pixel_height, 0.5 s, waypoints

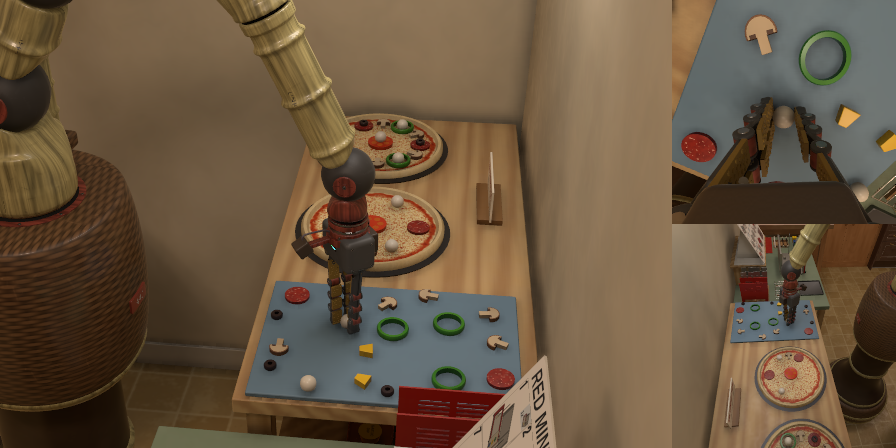R 16 1009 1224, 0 100 -1, 45 -1 -89, 25. Base. Camera 1042, 0 56 83, 100 0 0

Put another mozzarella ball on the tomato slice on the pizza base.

R351275082
